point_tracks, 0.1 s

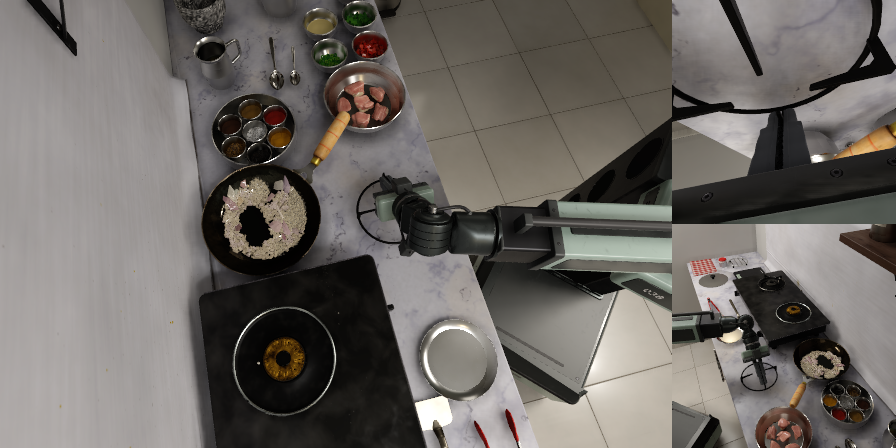R 115 -94 879, -17 -42 89, -97 22 -8, 3. Camera 1665, -1 -34 -94
0: (402.6, 200.9, 0.772)
1: (390.5, 180.4, 0.880)
2: (380.7, 182.6, 0.878)

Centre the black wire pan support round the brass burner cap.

0: (404.8, 195.5, 0.745)
1: (391.5, 175.3, 0.853)
2: (382.5, 177.3, 0.851)
